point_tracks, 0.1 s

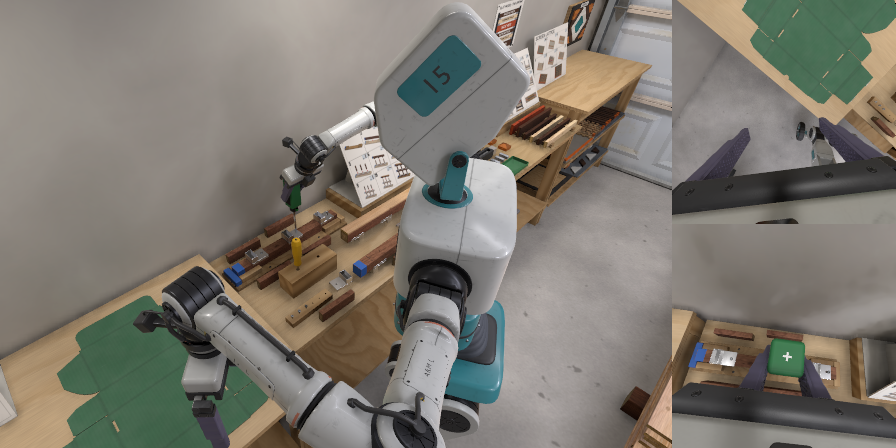R -151 -99 1368, -34 43 84, 73 -44 52, 42. L -179 290 686, 0 77 64, -2 -64 77, 128. Base. Camera 1020, -1 -77 -64
0: (299.3, 174.2, 1.268)
1: (282.3, 197.0, 1.352)
2: (296.9, 189.5, 1.384)
10: (214.1, 356.8, 0.609)
11: (235.4, 357.3, 0.743)
12: (219.0, 443.6, 0.629)
base: (0.000, 0.000, 0.000)

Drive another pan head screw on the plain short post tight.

0: (299.6, 176.2, 1.273)
1: (283.8, 198.2, 1.360)
2: (296.0, 191.9, 1.387)
10: (213.7, 356.4, 0.610)
11: (235.1, 357.0, 0.743)
12: (218.6, 443.2, 0.630)
